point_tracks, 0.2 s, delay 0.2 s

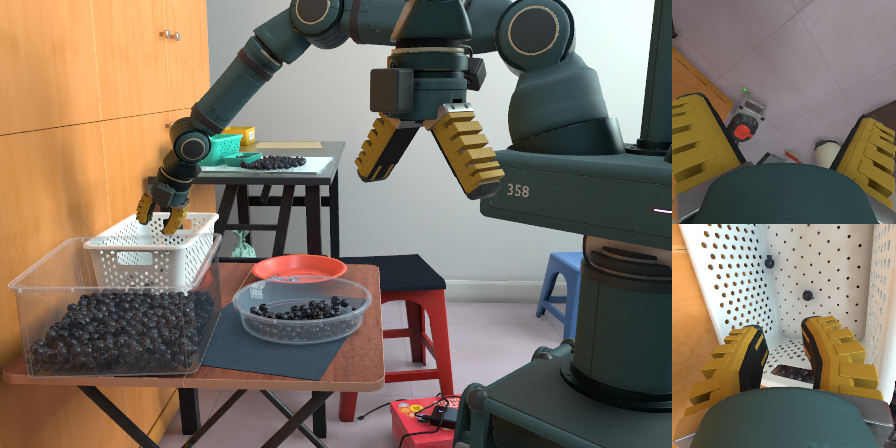R -362 -3 1251, -44 80 42, 89 44 9, 32. L 80 -33 564, 0 97 22, 67 17 -72, 87. Camera 953, 0 -97 -22
0: (176.1, 172.1, 1.201)
1: (145.0, 215.7, 1.249)
2: (168.4, 226.9, 1.254)
10: (426.4, 50.8, 0.537)
11: (470.7, 194.5, 0.525)
12: (380.1, 180.1, 0.603)

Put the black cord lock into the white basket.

0: (178.6, 148.9, 1.185)
1: (147.6, 194.5, 1.233)
2: (170.5, 205.3, 1.237)
10: (426.5, 51.2, 0.537)
11: (470.9, 194.9, 0.525)
12: (380.1, 180.4, 0.603)
